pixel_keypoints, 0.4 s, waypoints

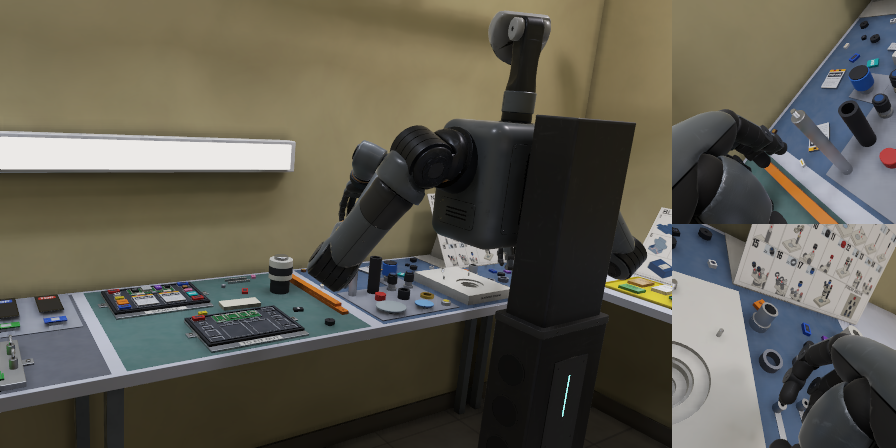R 552 143 1860, -7 97 21, 9 -21 97, 16, tips 17 23 108, 26 69 109, 6 44 75, -13 40 67. L 62 -1 1571, -8 97 22, 19 23 -95, 96, tips 17 13 122, 29 -106 123, 6 -107 125, -18 -107 121. Base. Camera 588, 8 -97 -21

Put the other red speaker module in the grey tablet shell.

R671511503667567500665561505t500500500i500501500m500500500r500500500 L524435505525506504516492504t500500500r500500500 B587500499
